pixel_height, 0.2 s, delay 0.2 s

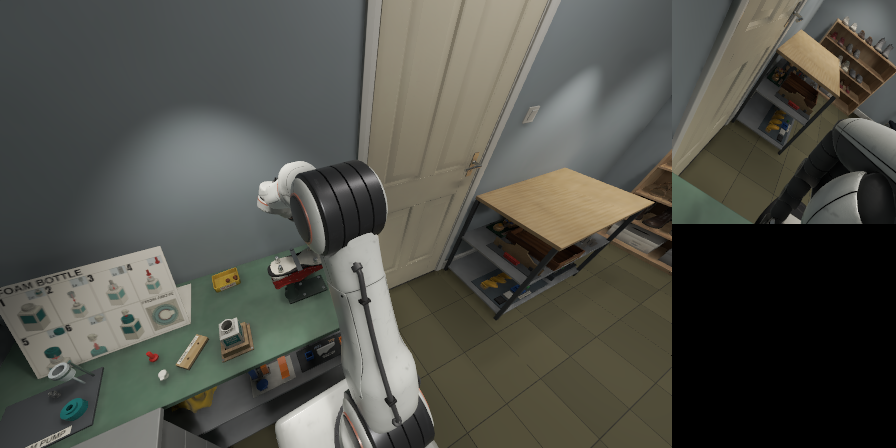R -45 622 635, 5 100 3, 92 -6 39, 0, tips 20 50 176, 24 81 178, 9 62 99, -14 57 88, -30 57 79. Base. Camera 835, 0 65 76, 100 0 0

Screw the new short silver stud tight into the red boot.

R322240211500571499499t504519494i502482493m500500495r500501495l500501496 B500500500
